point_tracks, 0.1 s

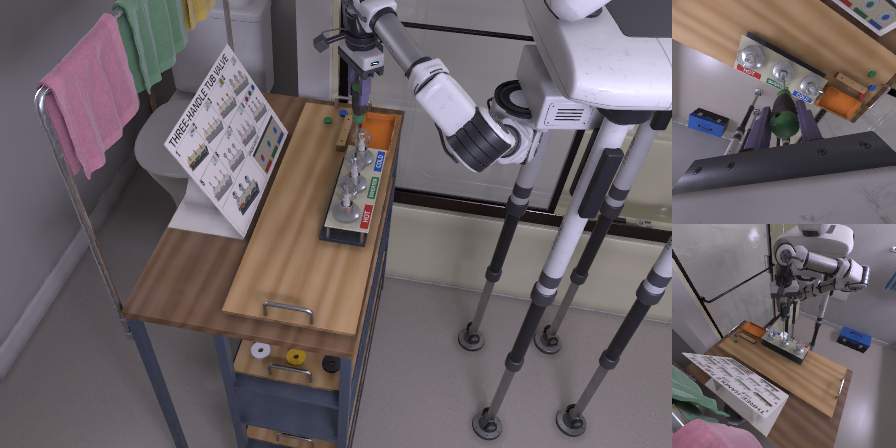R 49 -279 1333, -2 69 72, -46 -65 61, 33. Camera 1096, 2 -69 -72
0: (360.1, 43.0, 1.246)
1: (363.7, 99.8, 1.316)
2: (351.7, 86.9, 1.349)

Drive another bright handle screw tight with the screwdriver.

0: (360.1, 42.9, 1.246)
1: (366.4, 97.6, 1.322)
2: (348.9, 89.0, 1.343)
